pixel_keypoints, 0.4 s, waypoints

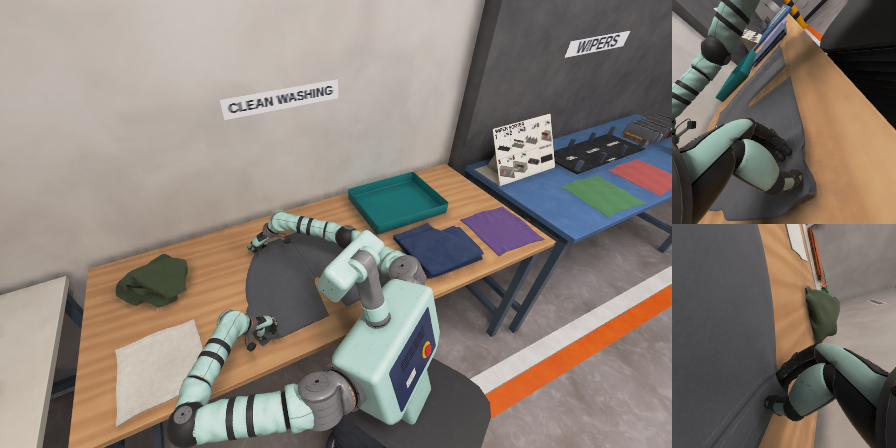R -339 107 1489, -20 45 87, -87 33 -37, 25, tips 13 21 104, 18 58 105, 4 60 105. L -235 384 1169, 2 76 65, -64 51 -57, 23, tips 13 -23 104, 17 -58 105, 4 -59 105. Base. Camera 1064, -2 -76 -65

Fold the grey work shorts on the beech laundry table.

R424518501427532500420536503t501514497i500494498m500496499 L427633503429668505436658500t499499500i501502500m500503500
